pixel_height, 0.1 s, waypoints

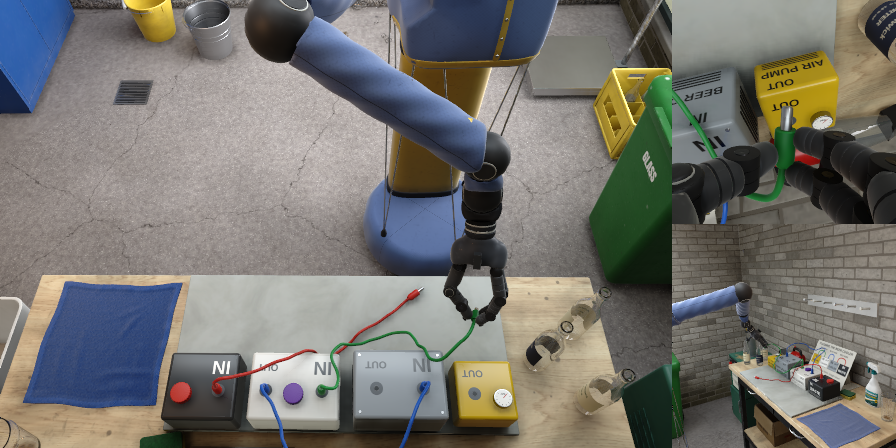R 273 1044 432, 2 79 -61, 95 -20 -22, 8, tips 0 -16 176, 15 16 178, -15 12 178. Base. Camera 1283, -2 85 53, 100 2 0

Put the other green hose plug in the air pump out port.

R476316245496497506492t500523489i500482493m500481491 B500500500
